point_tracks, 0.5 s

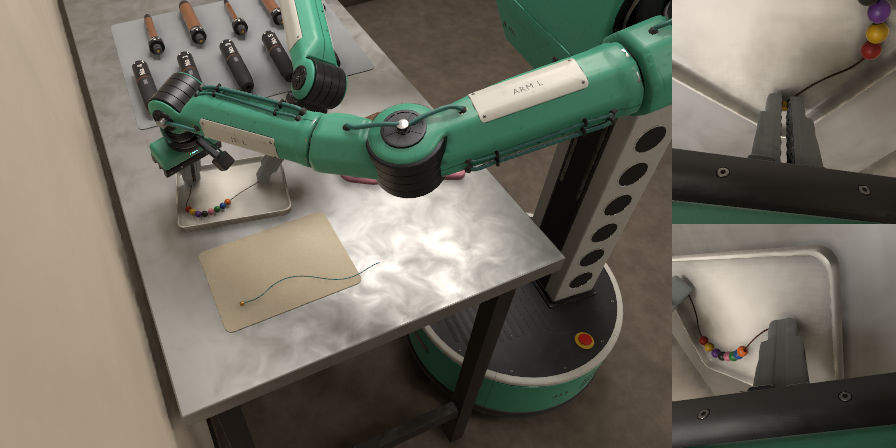R -132 -92 1086, -50 66 55, 84 21 51, 0. L -267 -88 1090, -13 47 87, -76 53 -39, 6. Base. Camera 789, -3 -65 -76
0: (293.3, 123.7, 1.020)
1: (258.0, 171.6, 1.081)
2: (267.8, 174.4, 1.091)
10: (183.9, 136.4, 0.985)
11: (184.4, 178.7, 1.085)
12: (196.2, 171.9, 1.095)
base: (0.000, 0.000, 0.000)

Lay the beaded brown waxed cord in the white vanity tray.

0: (293.1, 123.4, 1.020)
1: (254.2, 170.3, 1.077)
2: (271.3, 175.2, 1.095)
10: (184.2, 136.1, 0.984)
11: (181.1, 180.5, 1.081)
12: (199.8, 169.6, 1.097)
